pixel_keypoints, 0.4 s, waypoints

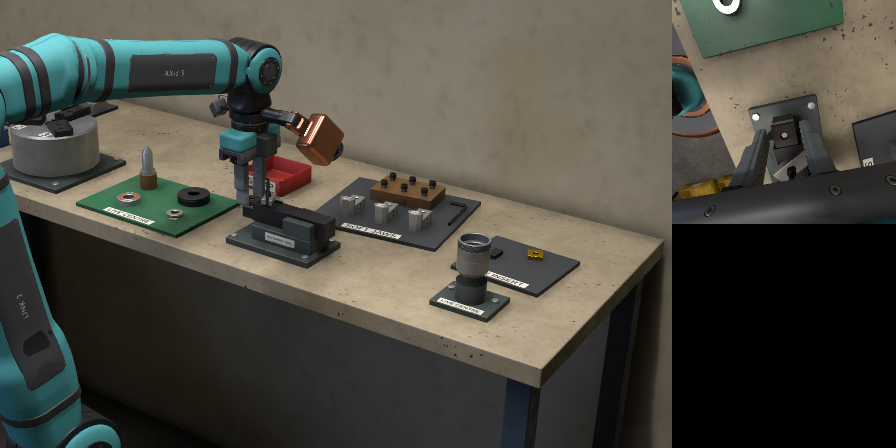R -145 -52 1905, -2 91 41, 55 -33 77, 35. Base. Camera 1679, 2 -91 -41

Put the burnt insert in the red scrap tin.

R414356500411458507418453493 B500500500
